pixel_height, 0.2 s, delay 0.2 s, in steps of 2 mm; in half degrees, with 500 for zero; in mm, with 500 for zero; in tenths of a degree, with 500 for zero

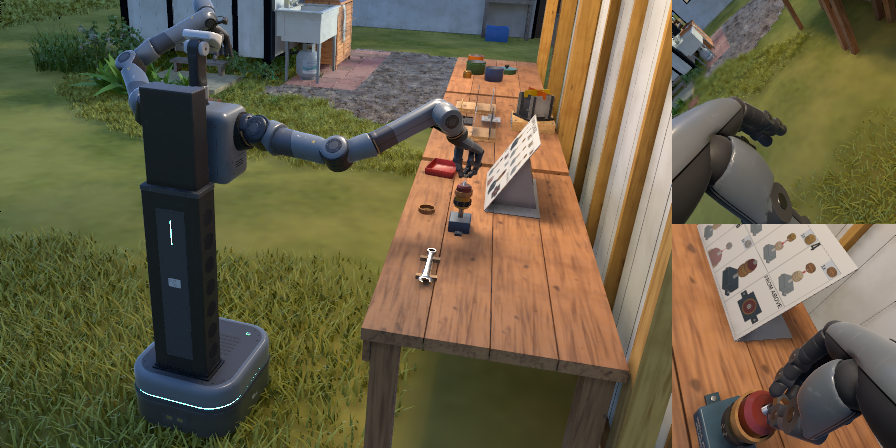R 439 676 1955, 1 100 -1, 89 0 46, 9, tips 16 33 123, 24 56 124, 6 61 125, -14 43 57. L -448 466 2688, 0 100 0, -30 0 -95, 96, tips 17 13 122, 29 -106 123, 6 -107 125, -18 -107 121. Base. Camera 1719, 2 41 91, 100 -4 0

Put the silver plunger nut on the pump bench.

R447175524500521500491t501509497i500498499m500494498r500499500 L221055626 B500500500
